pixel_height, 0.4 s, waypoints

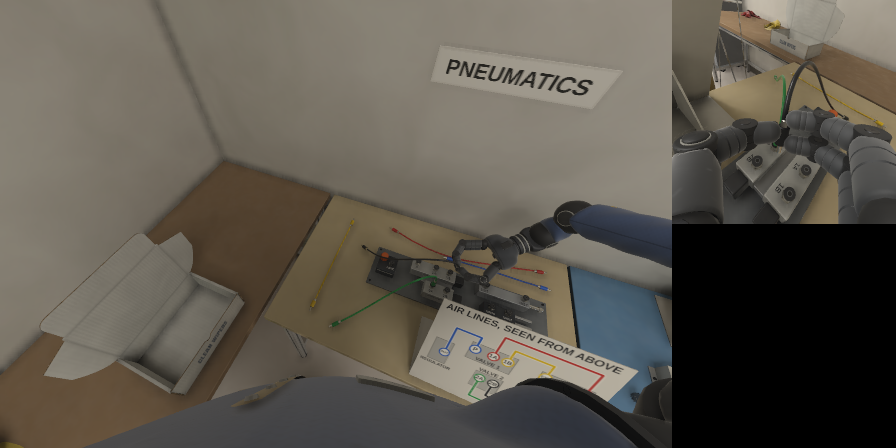R 380 750 392, -89 41 -19, -27 -13 95, 4, tips 0 -15 158, 15 11 159, -15 11 160. Base. Camera 924, -1 80 60, 100 1 0

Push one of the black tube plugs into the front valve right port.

R455279137494482530496t500516490i500489493m500486492 B500500500
